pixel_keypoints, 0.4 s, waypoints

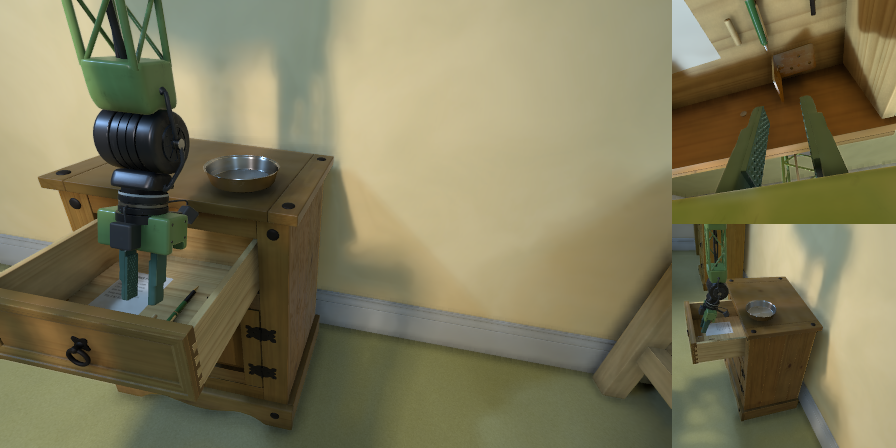R -297 118 502, -12 97 19, 98 15 -12, 33. Base. Camera 944, 8 -87 -48

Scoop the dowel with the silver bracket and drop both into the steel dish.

R288578466290663533321671538 B500500500
